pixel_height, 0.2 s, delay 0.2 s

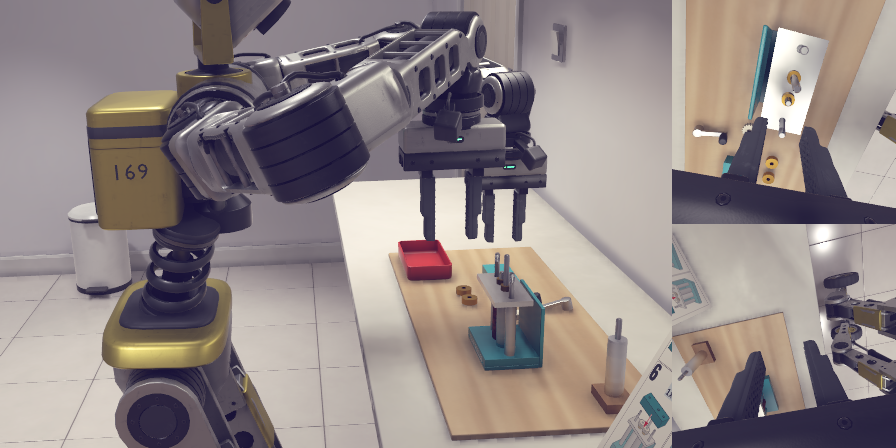R 122 288 921, 0 100 0, -100 0 -6, 37. L 239 388 1210, 0 100 0, -100 0 -5, 31. Base. Camera 581, -1 29 96, 100 3 0

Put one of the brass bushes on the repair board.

R449227293 L503234193500500500500
